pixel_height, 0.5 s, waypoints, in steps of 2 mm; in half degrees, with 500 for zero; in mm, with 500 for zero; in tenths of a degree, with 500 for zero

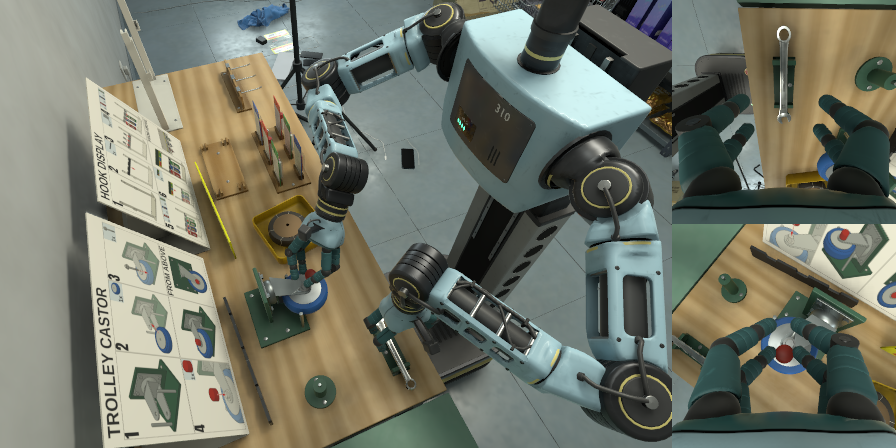R -55 726 399, -34 78 -52, -84 1 54, 14, tips 18 -15 131, 19 15 131, -19 17 132, -19 -17 132. L 123 750 294, 0 100 0, -92 0 -39, 70, tips 19 43 129, 19 -43 129, -19 -43 129, -19 43 130. Base. Camera 1672, 0 81 59, 100 -1 0

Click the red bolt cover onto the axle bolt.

R299281466499499501501t500500500i500500500m500491497r500509497 L397328461500500500499t500499500i500500500m500500500r500500500 B500500500
